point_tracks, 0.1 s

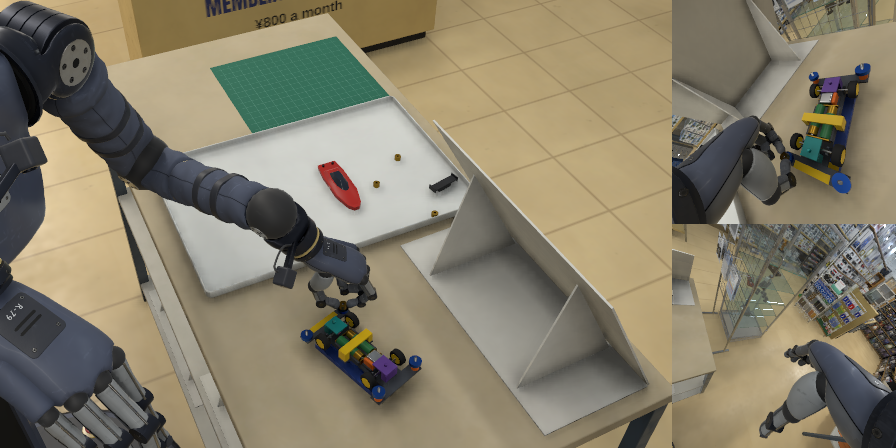R -190 149 623, 0 71 70, 91 30 -30, 96, tips 15 -12 123, 21 106 124, 4 106 125, -13 107 122, -28 104 102. L 12 132 1264, -1 71 70, -100 2 -3, 3, tips 19 -34 105, 19 -59 107, 7 -45 70, -10 -41 62, -21 -40 56. Base. Camera 1010, 0 -71 -70
0: (55.7, 315.4, 0.539)
1: (34.9, 385.3, 0.640)
2: (154.7, 440.0, 0.605)
3: (0.015, -0.012, 0.123)
4: (0.021, 0.106, 0.124)
5: (0.004, 0.106, 0.125)
6: (-0.013, 0.107, 0.122)
7: (-0.028, 0.104, 0.102)
10: (343.2, 254.3, 1.180)
11: (335.1, 306.0, 1.264)
12: (349.5, 305.6, 1.265)
13: (0.019, -0.034, 0.105)
14: (0.019, -0.059, 0.107)
15: (0.007, -0.045, 0.070)
16: (-0.010, -0.041, 0.062)
17: (-0.021, -0.040, 0.056)
base: (0.000, 0.000, 0.000)

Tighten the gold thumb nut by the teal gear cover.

0: (55.8, 315.6, 0.539)
1: (34.9, 385.5, 0.640)
2: (154.8, 440.3, 0.605)
10: (343.2, 254.1, 1.180)
11: (336.1, 305.7, 1.264)
12: (348.6, 305.4, 1.264)
13: (0.018, -0.044, 0.102)
14: (0.020, -0.048, 0.103)
